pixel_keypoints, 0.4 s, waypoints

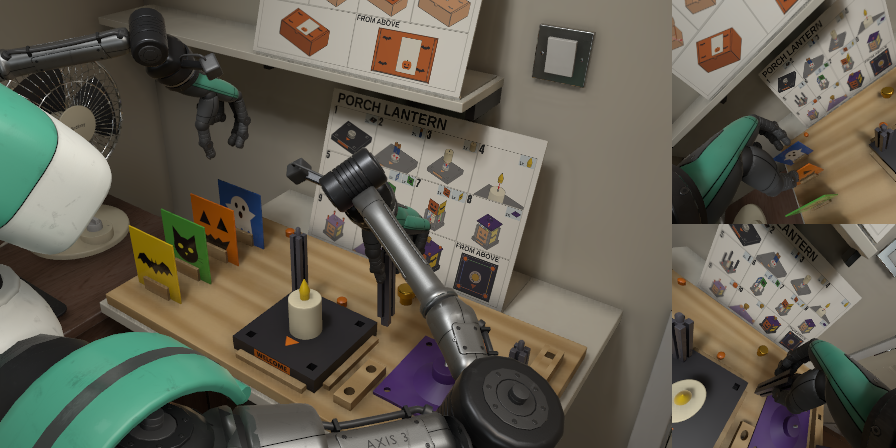R 74 63 972, 2 85 53, 60 -43 68, 15, tips 14 30 124, 24 60 126, 6 61 125, -10 42 56, -22 41 52. L -182 -128 1083, 0 85 52, -61 41 -68, 40, tips 15 -19 124, 24 -74 125, 7 -74 125, -10 -41 66, -21 -39 59. Base. Camera 1556, 0 -86 -52

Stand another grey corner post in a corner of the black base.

R524457524519566528527556517t502513497i498492497m500495498r500500500l501499501 L381273500373391498401370501t500501500i500499500m500500500r500500500l500500500 B500500500
